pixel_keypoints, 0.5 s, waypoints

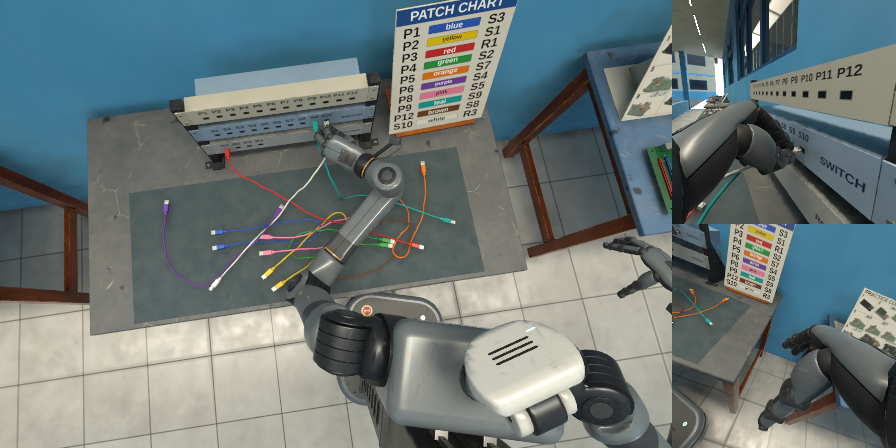R 681 109 968, -30 24 92, -6 -97 23, 96, tips 17 -13 122, 29 106 123, 6 107 125, -18 107 121. L -16 -248 1068, -31 -60 74, 88 12 46, 1, tips 19 -37 124, 24 -51 124, 6 -59 126, -14 -43 56. Base. Camera 1196, 0 -21 -98

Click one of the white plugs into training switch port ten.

R831554500t500500500i500500500m500500500r500500500 L508391500495359497491358500t500489497i500503499m500508497r500501500 B500500500
